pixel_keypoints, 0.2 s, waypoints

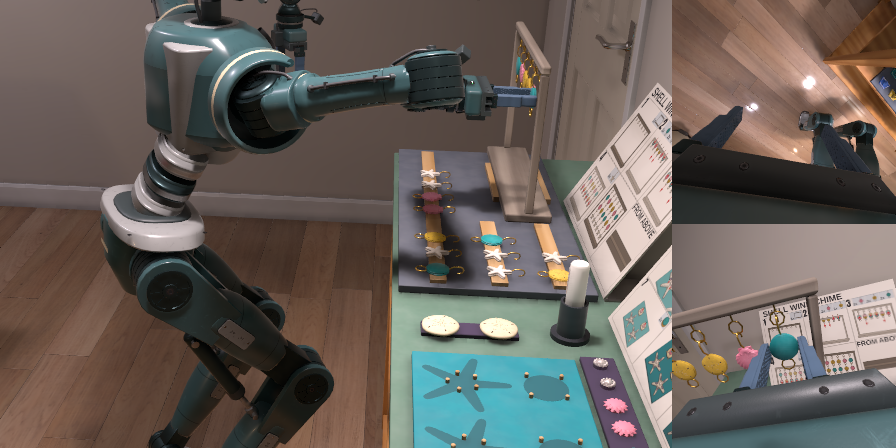R 361 -238 1684, 100 4 -2, -3 42 -91, 38. L -116 -377 2257, -2 91 41, 42 38 -82, 110. Base. Camera 722, 2 -91 -41

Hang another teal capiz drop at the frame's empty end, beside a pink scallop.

R633309501694308500699320503 B500500500
